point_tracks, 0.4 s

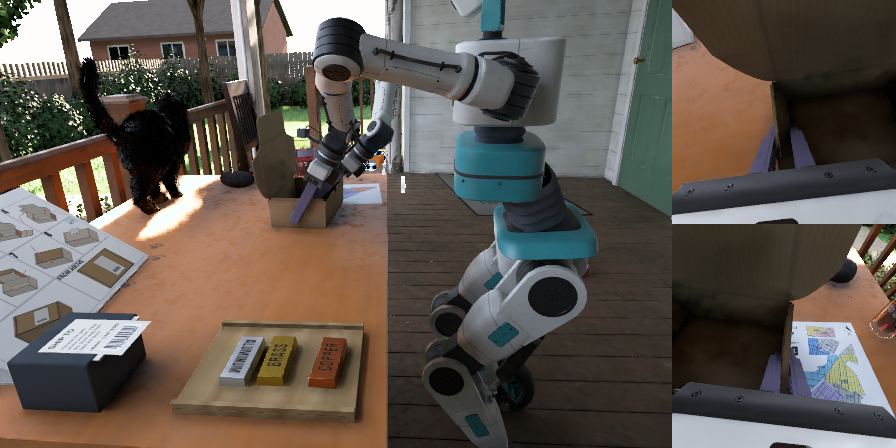R -49 -89 1370, -66 64 39, 20 -35 91, 9. L -99 -21 1168, -46 80 39, 20 -34 92, 21. Base. Camera 413, -5 -94 -35
0: (345.5, 165.8, 1.323)
1: (317.5, 194.7, 1.357)
2: (319.8, 191.8, 1.384)
10: (317.1, 175.7, 1.121)
11: (298.6, 212.4, 1.187)
12: (294.1, 217.6, 1.149)
base: (0.000, 0.000, 0.000)

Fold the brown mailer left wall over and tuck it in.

0: (345.8, 167.4, 1.324)
1: (318.0, 196.2, 1.359)
2: (320.2, 193.6, 1.384)
10: (326.6, 184.7, 1.116)
11: (297.6, 215.1, 1.175)
12: (294.7, 218.7, 1.150)
